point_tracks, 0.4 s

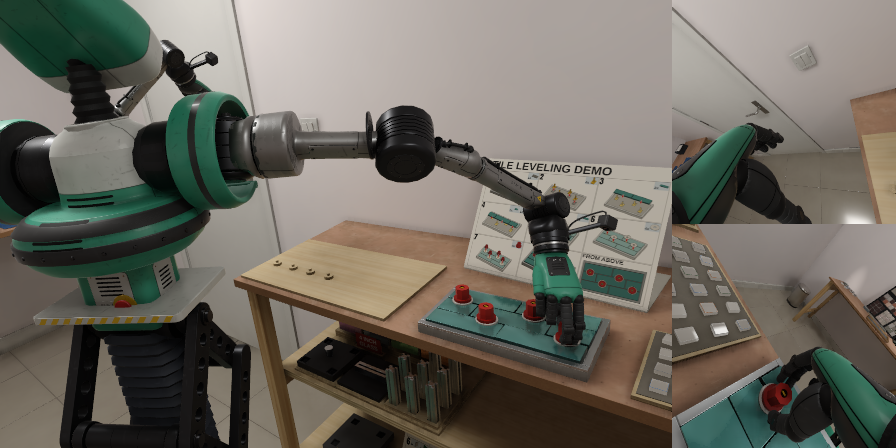R 415 190 831, 13 94 33, -20 35 -92, 37, tips 15 21 124, 23 73 125, 6 72 126, -10 40 66, -22 39 58. L -361 -287 1322, 13 94 33, -18 35 -92, 96, tips 15 12 123, 21 -106 124, 4 -106 125, -13 -107 122, -28 -104 102. Base. Camera 1412, -13 -93 -33
0: (567.0, 267.9, 0.792)
1: (560.4, 319.4, 0.857)
2: (568.7, 337.0, 0.805)
3: (0.015, 0.021, 0.124)
4: (0.023, 0.073, 0.125)
5: (0.006, 0.072, 0.126)
6: (-0.010, 0.040, 0.066)
7: (-0.022, 0.039, 0.058)
10: (199.9, 80.0, 1.283)
11: (200.5, 126.4, 1.269)
12: (217.9, 120.4, 1.376)
13: (0.015, 0.012, 0.123)
14: (0.021, -0.106, 0.124)
15: (0.004, -0.106, 0.125)
16: (-0.013, -0.107, 0.122)
17: (-0.028, -0.104, 0.102)
base: (0.000, 0.000, 0.000)

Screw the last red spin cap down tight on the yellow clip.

0: (567.3, 267.3, 0.788)
1: (552.2, 320.7, 0.852)
2: (579.6, 334.6, 0.803)
4: (0.024, 0.072, 0.125)
5: (0.006, 0.072, 0.125)
7: (-0.021, 0.039, 0.059)
10: (199.9, 80.0, 1.283)
11: (200.5, 126.3, 1.269)
12: (217.8, 120.4, 1.376)
